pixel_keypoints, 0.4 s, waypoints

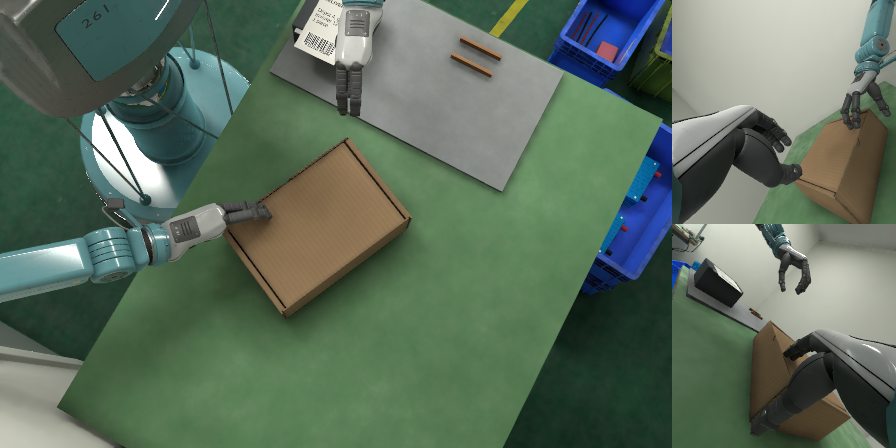R -167 0 1371, 44 4 90, 84 -38 -40, 96, tips 16 -12 123, 20 101 125, 4 107 125. L 18 -189 1271, -3 73 68, 4 -68 73, 31, tips 15 -24 124, 21 -70 125, 4 -70 126. Base. Camera 1408, 0 -21 -98

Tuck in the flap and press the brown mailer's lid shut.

R357495506373518504425482508t500500500i501490502m500499500 L515208500512298502511329499t500501500i500501500m500499500 B500500500
